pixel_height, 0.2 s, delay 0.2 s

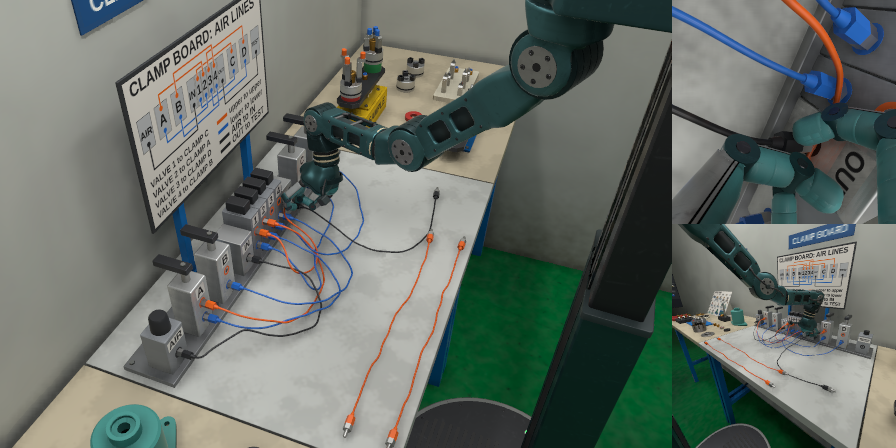R -91 934 1178, -51 86 1, -78 -47 42, 25, tips 0 28 103, 14 8 134, -15 9 135. Base. Camera 973, 0 64 77, 100 0 0

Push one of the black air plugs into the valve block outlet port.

R288207041500500501485t500501501i489494492m512494492 B500500500
